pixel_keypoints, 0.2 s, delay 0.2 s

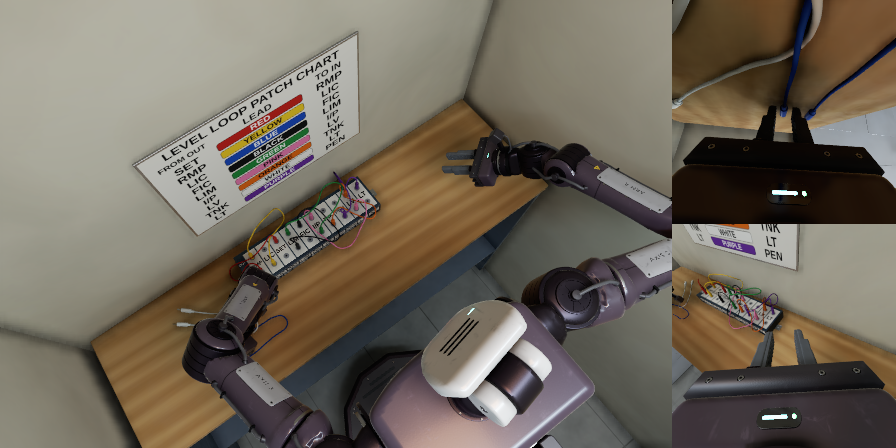R 282 -152 1210, -77 -5 64, 34 -88 34, 29. L -299 360 1280, -44 75 49, 73 62 -29, 22. Base. Camera 1319, -5 -37 -93

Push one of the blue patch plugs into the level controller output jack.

R659406500 L401659502389707505384698500 B500500500
